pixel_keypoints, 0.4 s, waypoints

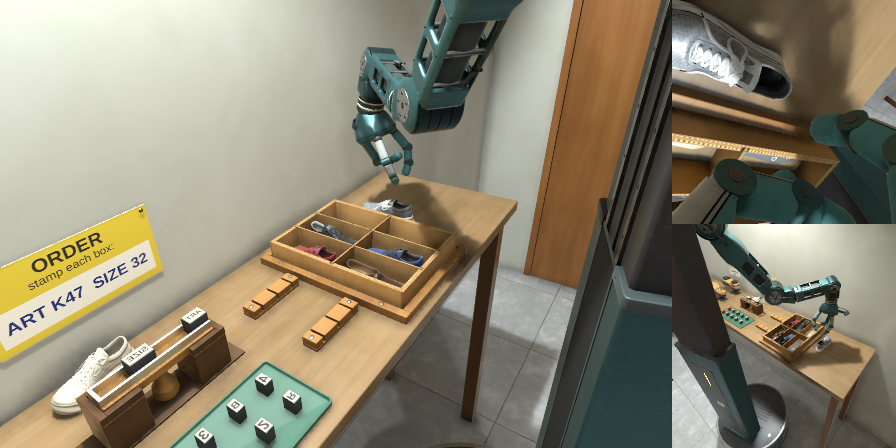R 133 -111 1020, 41 89 21, 71 -17 -68, 41, tips 0 30 107, 24 14 152, -24 14 153. Base. Camera 1356, -6 -87 -49

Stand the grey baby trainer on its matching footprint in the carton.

R532342559545415553562405559t500499500i499499500m500500499 B500500500
